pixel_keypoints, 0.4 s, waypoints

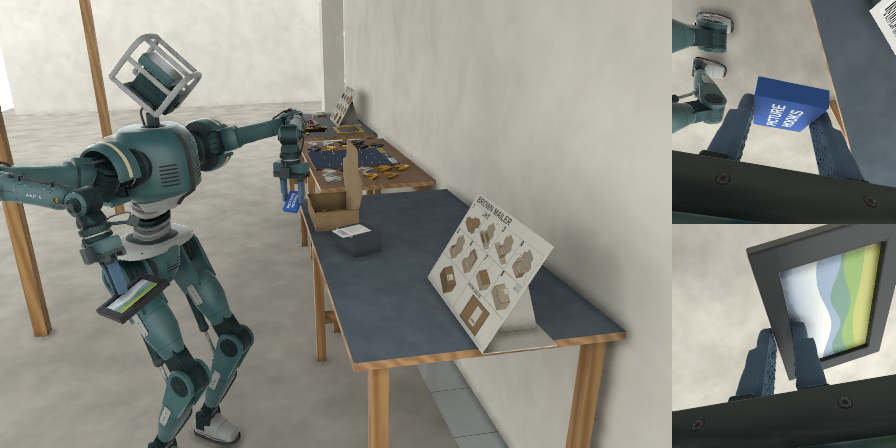R -494 146 1252, 29 93 20, 71 -7 -70, 16. L -140 -84 1799, 3 94 34, 90 12 -41, 49. Base. Camera 1567, -2 -94 -34

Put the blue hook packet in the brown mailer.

R264521500283594495286594504 L454407500465462501450459499 B467497525
